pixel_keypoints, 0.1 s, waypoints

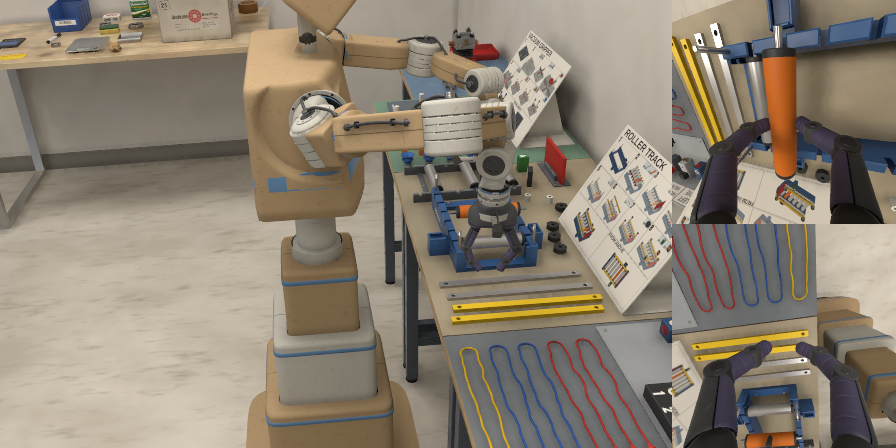R 306 81 1440, 6 86 50, -99 -1 13, 27, tips 0 -22 146, 0 21 147. L 377 -42 1791, 6 98 19, 1 -20 98, 25, tips 0 20 146, 0 -22 146. Base. Camera 995, -5 -86 -50

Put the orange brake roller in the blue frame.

R654480501664559500637558501t500500500i500500500 L648416502649485497651489505t500478491i500532485 B501500500
